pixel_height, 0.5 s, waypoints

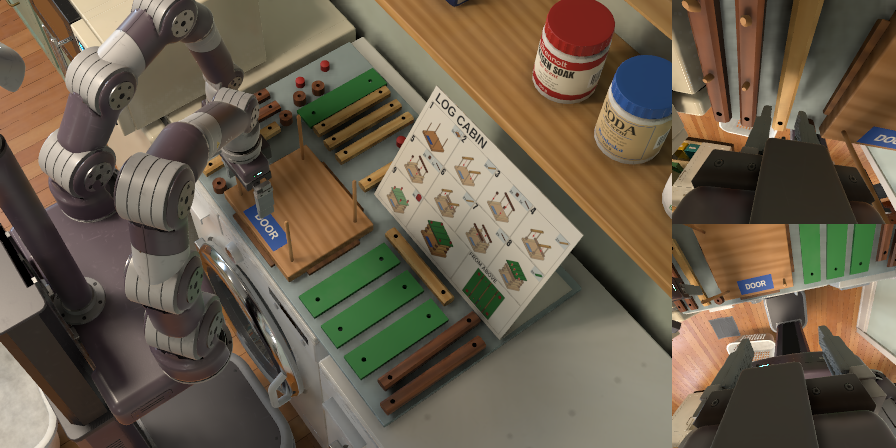R -191 1354 876, 0 100 0, 57 0 -82, 94. L -295 1631 1162, -14 98 -11, 60 0 -80, 35. Base. Camera 1694, -2 86 51, 100 3 0

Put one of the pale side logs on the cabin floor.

R249188340 L223156033 B500500500
